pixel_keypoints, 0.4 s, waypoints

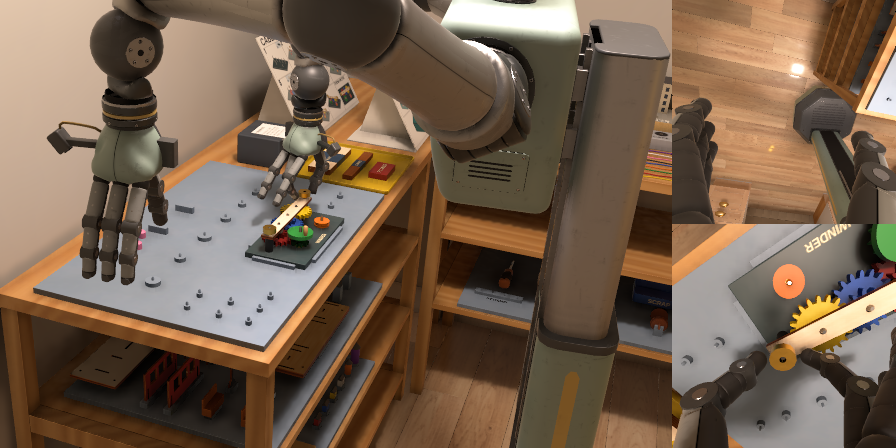R -66 -72 1820, -6 90 43, -70 27 -67, 32, tips 0 -26 145, 23 96 134, 0 24 147, -23 96 135. L -238 18 1041, -6 90 43, 21 -41 89, 126, tips 0 76 145, 23 -74 147, 0 -74 147, -23 -74 147. Base. Camera 806, 6 -90 -43

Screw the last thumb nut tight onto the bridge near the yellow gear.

R470366500466441501469454498t500501500i500505496m500500500r500507494 L296379500324484500273563500 B500500500
